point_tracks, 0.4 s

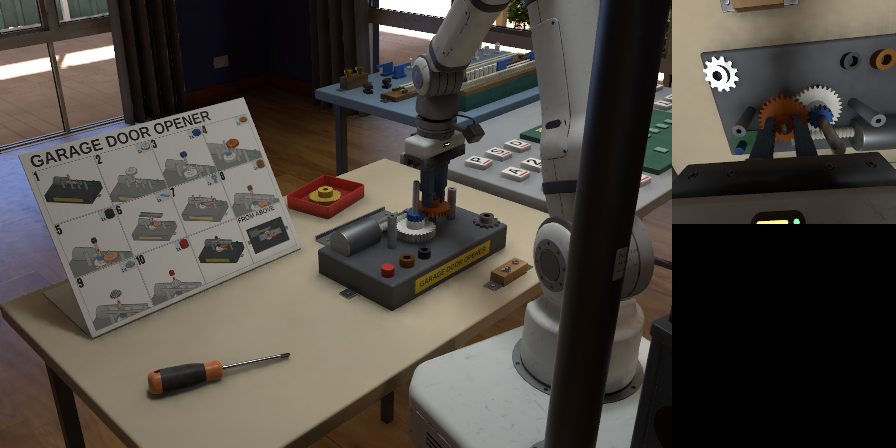R 174 -47 1305, 2 90 45, -73 32 -60, 21. Base. Camera 645, -3 -90 -44
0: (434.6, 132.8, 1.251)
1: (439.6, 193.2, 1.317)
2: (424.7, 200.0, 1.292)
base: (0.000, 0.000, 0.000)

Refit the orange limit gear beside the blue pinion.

0: (434.6, 133.2, 1.252)
1: (441.5, 192.7, 1.321)
2: (422.5, 201.3, 1.290)
